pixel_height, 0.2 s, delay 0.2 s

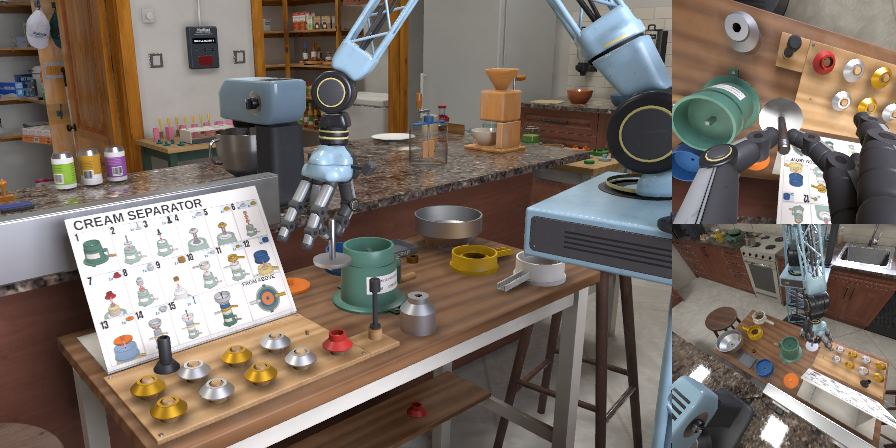R -19 375 1251, -5 100 -4, -67 -6 -74, 7, tips 0 -18 175, 30 99 175, 0 12 177, -30 106 171. Base. Camera 573, -1 28 96, 100 3 0

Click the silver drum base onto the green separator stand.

R356203230500500499493t500525487i500500499m500462476 B500500500
